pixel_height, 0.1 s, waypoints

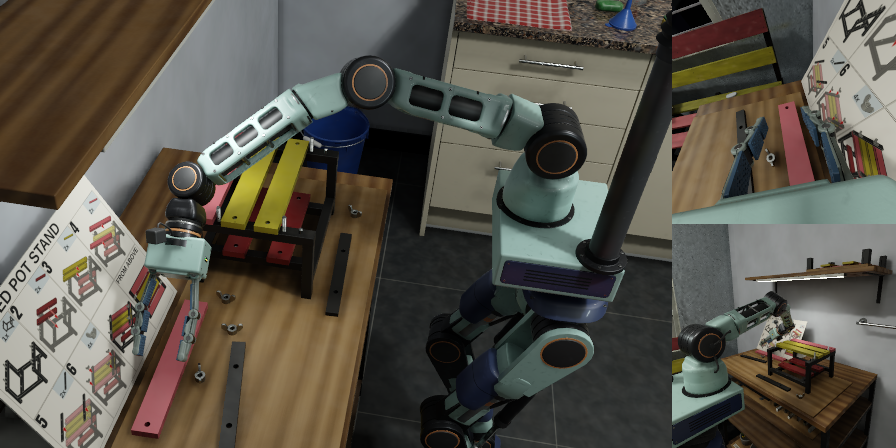R -237 953 821, -10 59 -80, -99 0 13, 61. Base. Camera 1064, 3 64 77, 100 -5 0

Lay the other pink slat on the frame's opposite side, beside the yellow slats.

R159362087 B500500500
